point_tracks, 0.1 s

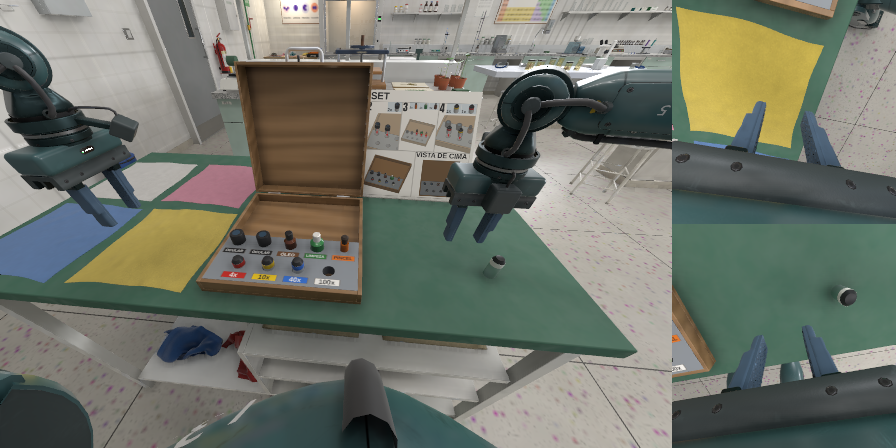R 224 17 390, -1 76 65, 100 6 -6, 41. L -371 -24 383, 0 76 65, -11 64 -76, 41. Base. Head 6 40. Camera 1183, 0 -76 -64
0: (496.2, 169.4, 0.313)
1: (445.8, 231.6, 0.392)
2: (482.0, 233.7, 0.388)
10: (63.1, 138.4, 0.306)
11: (102.2, 220.3, 0.360)
12: (132.3, 198.9, 0.406)
base: (0.000, 0.000, 0.000)
head: (0.098, 0.700)

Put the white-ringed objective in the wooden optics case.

0: (527.2, 169.4, 0.315)
1: (471.3, 231.3, 0.394)
2: (507.7, 233.2, 0.390)
10: (62.8, 138.4, 0.305)
11: (101.9, 220.4, 0.360)
12: (132.0, 199.0, 0.406)
